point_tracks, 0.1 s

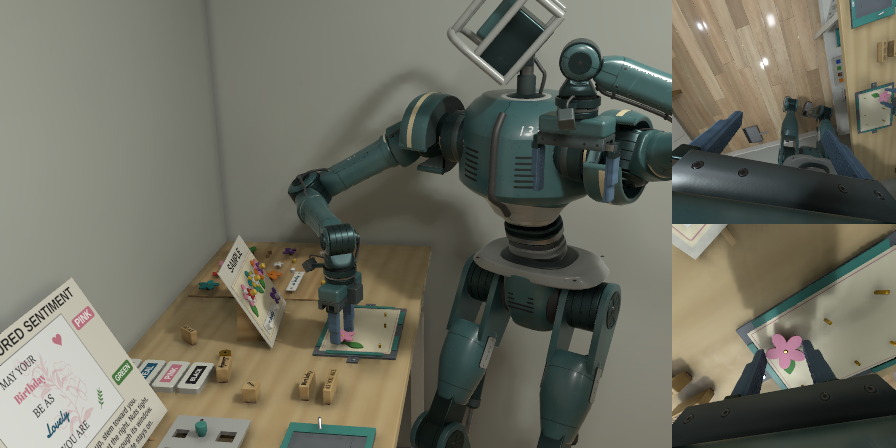R 13 227 1660, 4 94 34, 46 -31 83, 50. L 388 -58 1295, 4 94 33, -76 -18 62, 110. Base. Camera 790, -4 -94 -33
0: (339.1, 278.7, 1.619)
1: (333.3, 338.4, 1.631)
2: (348.7, 324.1, 1.689)
10: (575.9, 115.1, 1.256)
11: (535.1, 181.6, 1.335)
12: (610.3, 193.9, 1.254)
base: (0.000, 0.000, 0.000)

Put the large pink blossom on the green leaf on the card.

0: (339.3, 282.3, 1.622)
1: (333.9, 341.4, 1.635)
2: (348.4, 327.8, 1.690)
10: (575.8, 115.0, 1.256)
11: (535.0, 181.5, 1.335)
12: (610.2, 193.8, 1.254)
